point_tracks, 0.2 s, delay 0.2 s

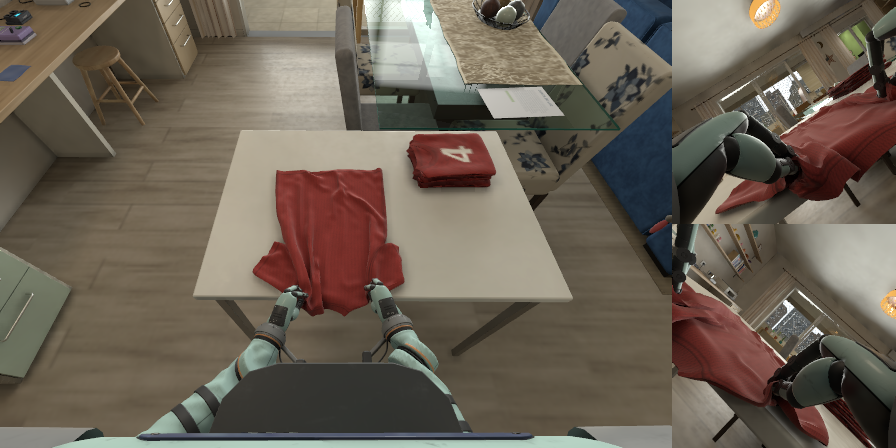R 81 159 735, -20 -5 98, -17 -98 -9, 0, tips 12 39 103, 19 43 106, 3 41 107. L -79 173 724, 34 -6 94, -7 99 9, 0, tips 12 -36 104, 18 -40 105, 4 -39 105. Base. Head 0 54. Camera 714, 0 -57 -82
0: (386.7, 304.4, 0.617)
1: (369.1, 292.7, 0.735)
2: (367.7, 284.8, 0.734)
3: (0.012, 0.039, 0.103)
4: (0.019, 0.043, 0.106)
5: (0.003, 0.041, 0.107)
10: (275.6, 312.2, 0.611)
11: (301.8, 299.5, 0.725)
12: (302.3, 291.3, 0.723)
13: (0.012, -0.036, 0.104)
14: (0.018, -0.040, 0.105)
15: (0.004, -0.039, 0.105)
base: (0.000, 0.000, 0.000)
head: (-0.002, 0.941)

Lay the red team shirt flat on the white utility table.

0: (393.7, 306.3, 0.616)
1: (374.5, 293.8, 0.734)
2: (373.7, 285.8, 0.732)
3: (0.019, 0.074, 0.078)
4: (0.013, 0.012, 0.087)
5: (0.005, 0.023, 0.095)
10: (267.1, 314.2, 0.611)
11: (294.6, 301.2, 0.724)
12: (295.0, 293.0, 0.722)
13: (0.020, -0.076, 0.076)
14: (0.013, -0.013, 0.087)
15: (0.005, -0.025, 0.095)
